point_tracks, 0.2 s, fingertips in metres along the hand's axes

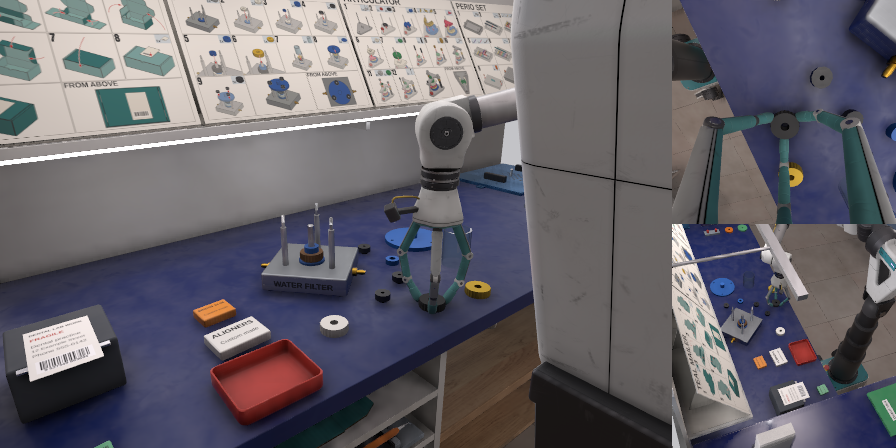R 165 131 780, 2 94 35, 19 -34 92, 38, tips 0 -24 199, 22 13 199, -23 14 199. Base. Camera 408, -2 -94 -35
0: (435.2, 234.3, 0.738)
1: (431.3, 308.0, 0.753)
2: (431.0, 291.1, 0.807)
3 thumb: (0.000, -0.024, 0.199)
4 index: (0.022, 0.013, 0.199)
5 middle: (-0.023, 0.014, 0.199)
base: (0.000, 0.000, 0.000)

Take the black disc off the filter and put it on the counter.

0: (434.9, 234.3, 0.739)
1: (430.6, 305.7, 0.760)
2: (431.0, 293.2, 0.800)
3 thumb: (0.000, -0.021, 0.198)
4 index: (0.017, 0.011, 0.198)
5 middle: (-0.019, 0.012, 0.198)
